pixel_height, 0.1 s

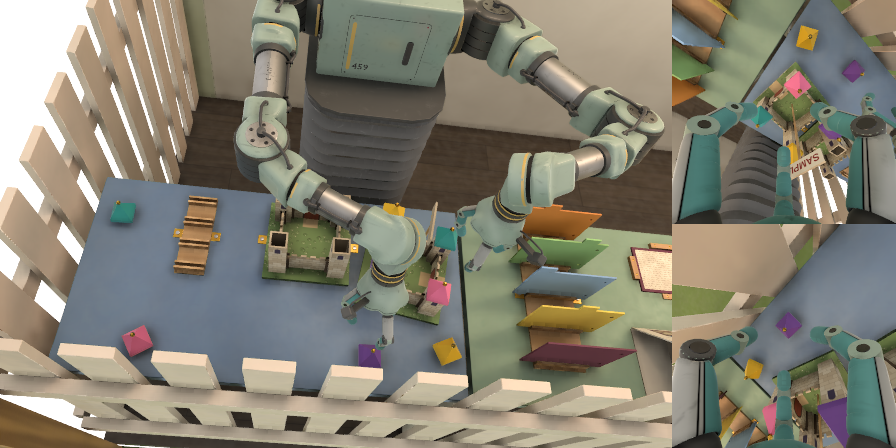R 183 950 307, 1 95 -30, -19 29 94, 68, tips 0 -42 146, 36 21 147, -36 21 146. L 367 842 431, 0 100 0, -43 0 -90, 68, tips 0 42 147, 36 -21 147, -36 -21 147. Base. Camera 1129, 10 87 48, 99 -11 0

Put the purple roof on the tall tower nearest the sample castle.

R378341130494520495501t500500500i500500500m500500500 L476247287500500500501t500500499i501500500m499500500 B500500500
